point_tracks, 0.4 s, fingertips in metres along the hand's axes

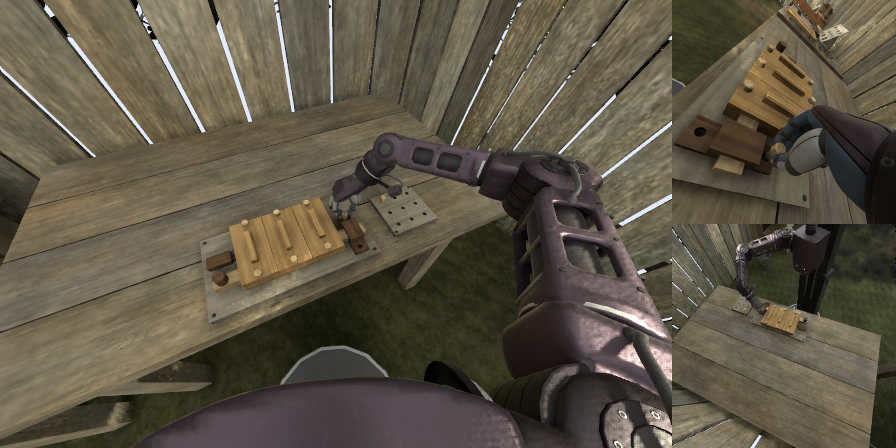R 24 -32 599, 0 58 81, -99 13 -9, 11, tips 13 28 105, 20 53 105, 6 51 105, -8 35 51, -18 34 46. Base. Camera 536, 0 -58 -82
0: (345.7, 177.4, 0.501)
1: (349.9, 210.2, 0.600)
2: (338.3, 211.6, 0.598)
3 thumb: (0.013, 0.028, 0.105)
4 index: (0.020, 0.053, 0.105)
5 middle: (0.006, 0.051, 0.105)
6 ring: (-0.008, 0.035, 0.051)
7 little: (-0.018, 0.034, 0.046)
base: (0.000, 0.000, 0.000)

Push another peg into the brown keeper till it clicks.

0: (345.3, 180.9, 0.511)
1: (347.5, 212.8, 0.609)
2: (340.2, 213.8, 0.607)
3 thumb: (0.015, 0.033, 0.104)
4 index: (0.020, 0.050, 0.104)
5 middle: (0.005, 0.049, 0.104)
6 ring: (-0.008, 0.034, 0.051)
base: (0.000, 0.000, 0.001)
